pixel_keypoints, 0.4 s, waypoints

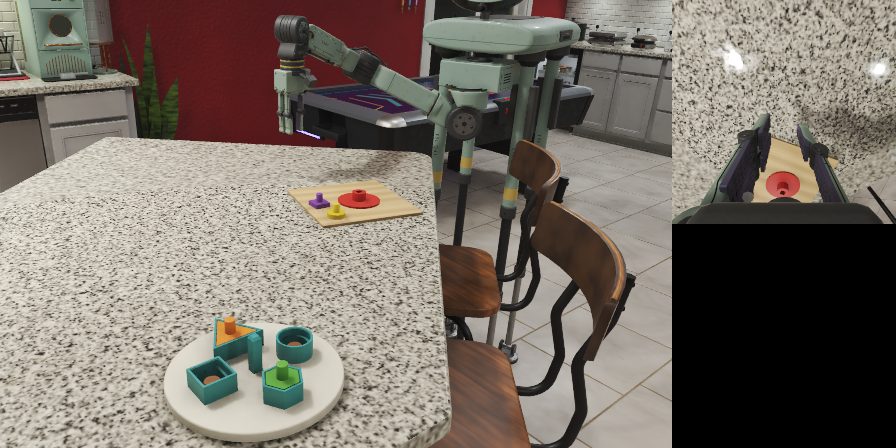R -117 -267 1569, -2 92 39, 72 -26 65, 34. Base. Camera 514, 2 -92 -38

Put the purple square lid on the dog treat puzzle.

R472315422463390425481385422 B500500500
